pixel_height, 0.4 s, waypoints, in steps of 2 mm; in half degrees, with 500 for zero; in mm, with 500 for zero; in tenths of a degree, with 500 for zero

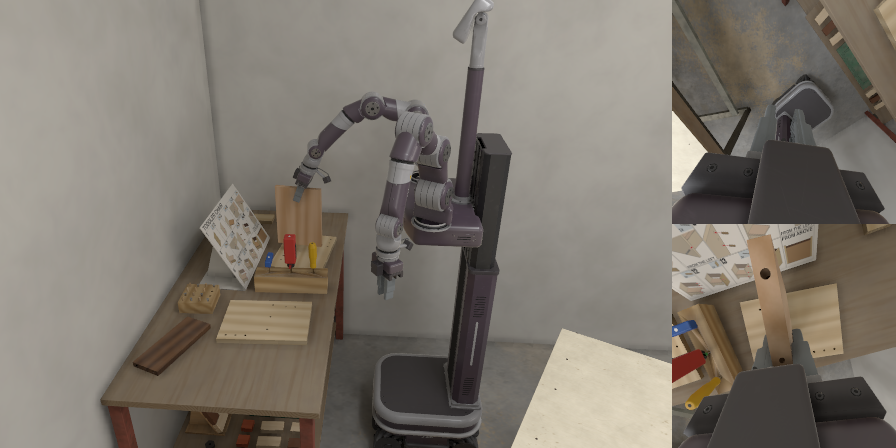R -155 875 1964, -34 94 8, 21 0 98, 22. L 146 897 1315, -1 100 0, -51 0 86, 22. Base. Camera 1908, 0 45 89, 100 0 0

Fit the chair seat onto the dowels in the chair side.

R297198512500500500478 L385291506500500499500 B500500500
